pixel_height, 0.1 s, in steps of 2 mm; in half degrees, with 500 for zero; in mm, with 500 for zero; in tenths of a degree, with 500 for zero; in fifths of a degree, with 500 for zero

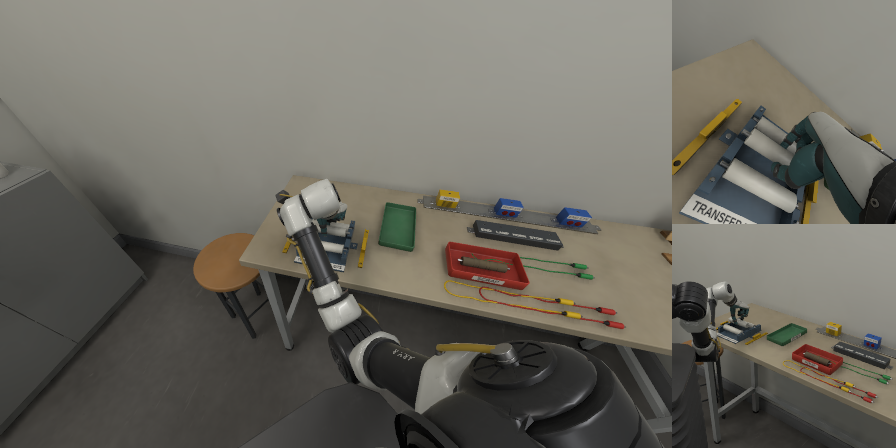R -18 528 522, 0 100 0, 20 0 98, 11, tips 16 28 124, 15 64 126, 7 45 62, -10 42 56, -22 42 51. Base. Head -30 42. Camera 1440, 1 70 72, 100 -2 0

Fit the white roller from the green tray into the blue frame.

R325227455500500500489t501514496i502485496m500500500r500500500l501499501 B500500500
